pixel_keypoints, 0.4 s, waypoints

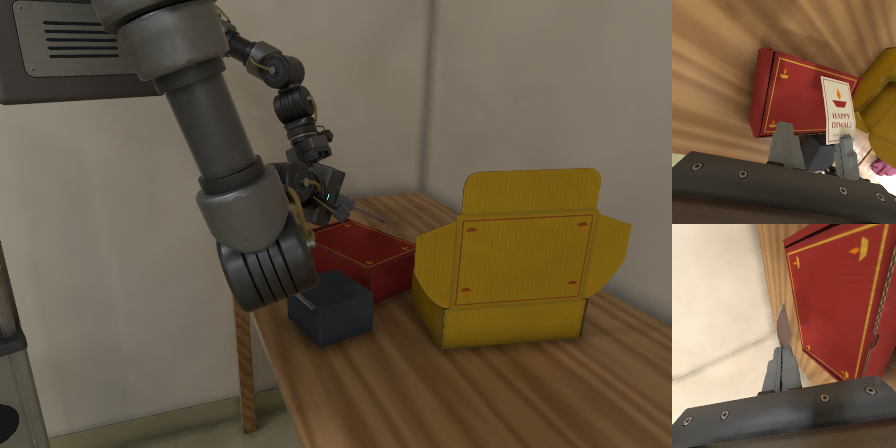R 23 -41 1025, 54 14 83, -32 94 5, 0. L -37 -67 1124, 27 96 1, 58 -16 -80, 0. Base. Camera 475, 0 -94 -34

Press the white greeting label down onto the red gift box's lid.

R476480509510489509507499508 L492391484513466491505469496 B500500500
